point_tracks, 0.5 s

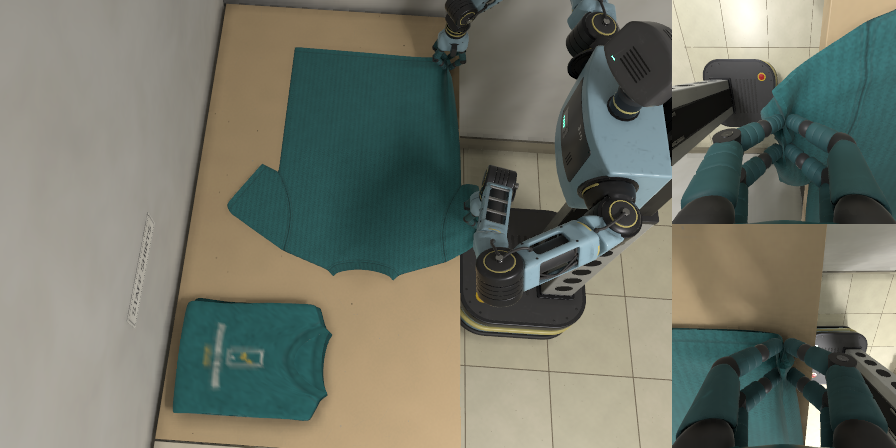R 323 -473 1954, -1 39 92, 100 7 -2, 0, tips 19 -9 129, 19 8 129, -19 9 129, -19 -8 129. L 375 -14 1758, -1 38 92, -100 -7 2, 0, tips 19 9 129, 19 -6 128, -19 -8 129, -19 8 129. Base. Camera 1651, 1 -38 -92
0: (453.5, 33.3, 1.844)
1: (442.9, 59.9, 1.954)
2: (449.9, 60.3, 1.954)
3: (0.019, -0.009, 0.129)
4: (0.019, 0.008, 0.129)
5: (-0.019, 0.009, 0.129)
6: (-0.019, -0.008, 0.129)
10: (488.5, 198.7, 1.647)
11: (474.7, 217.5, 1.758)
12: (482.3, 218.1, 1.758)
13: (0.019, 0.009, 0.129)
14: (0.019, -0.006, 0.128)
15: (-0.019, -0.008, 0.129)
16: (-0.019, 0.008, 0.129)
base: (0.000, 0.000, 0.000)

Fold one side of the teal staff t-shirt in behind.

0: (463.9, 33.8, 1.843)
1: (452.9, 60.4, 1.954)
2: (459.8, 60.8, 1.953)
3: (0.019, 0.011, 0.118)
4: (0.019, -0.022, 0.108)
5: (-0.019, -0.022, 0.107)
6: (-0.019, 0.023, 0.108)
10: (500.5, 199.3, 1.647)
11: (485.9, 218.1, 1.758)
12: (493.6, 218.6, 1.757)
13: (0.018, -0.012, 0.117)
14: (0.019, 0.023, 0.108)
15: (-0.019, 0.023, 0.107)
16: (-0.019, -0.023, 0.108)
